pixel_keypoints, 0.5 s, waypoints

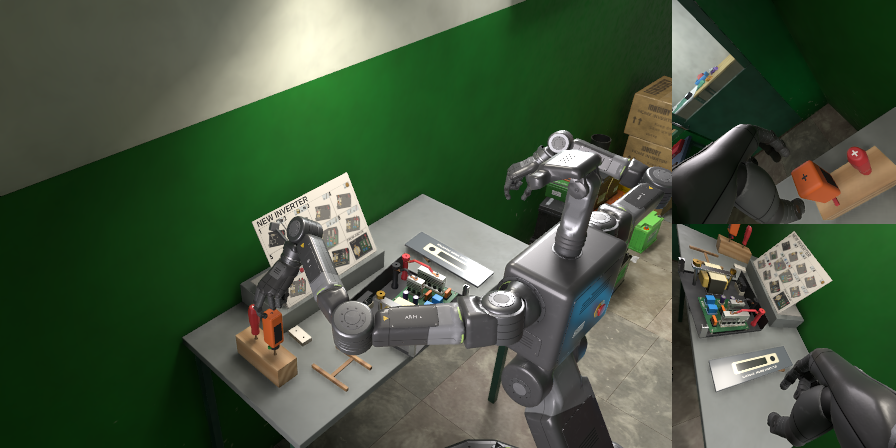R 589 -91 2036, 0 81 58, -100 -4 5, 19, tips 15 23 124, 15 71 125, 6 43 74, -10 40 66, -22 39 59. L -165 214 1637, 0 81 58, 72 -41 57, 56, tips 15 -11 124, 23 -82 126, 6 -83 125, -10 -40 66, -22 -39 60. Base. Camera 1375, -1 -82 -57

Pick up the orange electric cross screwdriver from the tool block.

R681410505680457504671457504t499500500i500500500m500500500r500500500l501501499 L432567506447608507423631504t500500500i500500500m500500500r500500500l500500500 B503500500
